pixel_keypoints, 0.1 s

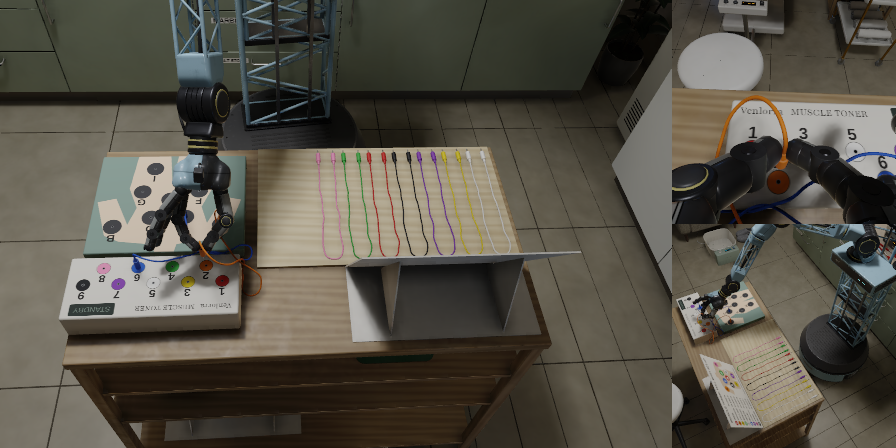R -275 35 1221, -5 99 11, -99 -4 -10, 1, tips 0 -14 176, 30 95 176, 0 11 179, -30 95 176. Base. Camera 1970, 6 -60 -80

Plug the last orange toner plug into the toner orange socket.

R366441505369529504362529505t500508497i500500500m500487495r500500500 B500500500
